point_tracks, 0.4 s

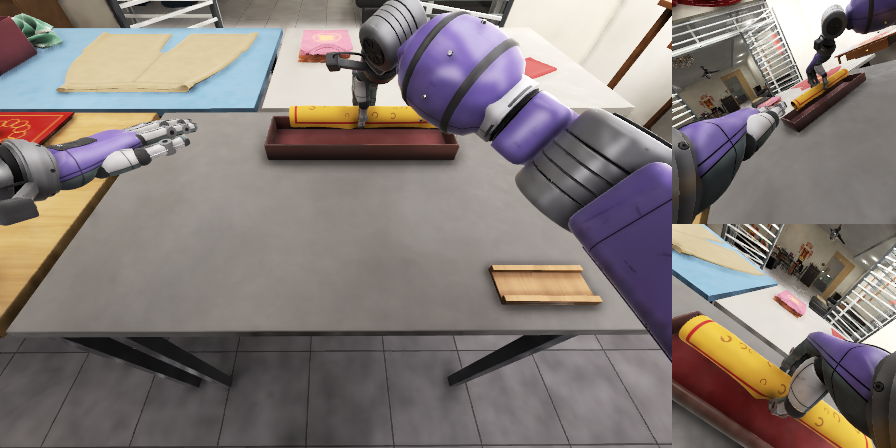R 53 -241 586, -1 53 85, -7 -84 53, 37, tips 16 17 125, 21 69 126, 4 69 125, -13 67 122. L -262 -60 426, 28 36 89, -32 91 -27, 30, tips 56 -103 74, 27 -144 97, 4 -153 102, -17 -145 97. Base. Camera 390, 0 -62 -79
0: (365.2, 52.5, 0.484)
1: (361.0, 120.0, 0.571)
2: (358.1, 103.6, 0.601)
3: (0.016, 0.017, 0.125)
4: (0.021, 0.069, 0.126)
5: (0.004, 0.069, 0.125)
6: (-0.013, 0.067, 0.122)
10: (84.6, 135.4, 0.319)
11: (160.7, 199.2, 0.419)
12: (176.1, 171.5, 0.432)
13: (0.056, -0.103, 0.074)
14: (0.027, -0.144, 0.097)
15: (0.004, -0.153, 0.102)
16: (-0.017, -0.145, 0.097)
base: (0.000, 0.000, 0.000)

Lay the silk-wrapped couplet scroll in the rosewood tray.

0: (363.3, 75.5, 0.511)
1: (359.2, 134.5, 0.601)
2: (357.3, 122.2, 0.624)
3: (0.017, 0.040, 0.120)
4: (0.020, 0.056, 0.122)
5: (0.005, 0.064, 0.124)
6: (-0.013, 0.063, 0.121)
10: (84.6, 135.4, 0.319)
11: (160.7, 199.1, 0.419)
12: (176.1, 171.6, 0.432)
14: (0.027, -0.143, 0.097)
16: (-0.017, -0.144, 0.098)
